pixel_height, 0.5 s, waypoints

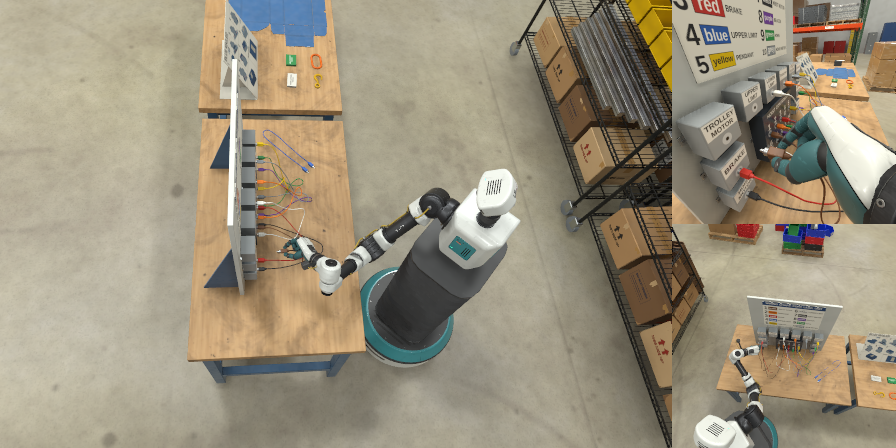R 11 1690 741, -70 71 10, -12 -25 96, 4, tips 15 33 124, 16 59 126, 7 45 63, -10 43 57, -22 42 51. Base. Camera 1968, 11 88 45, 99 -12 0

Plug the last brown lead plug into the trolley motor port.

R269248272500505502496t501511497i502489496m500500501r500500500l501499501 B500500501
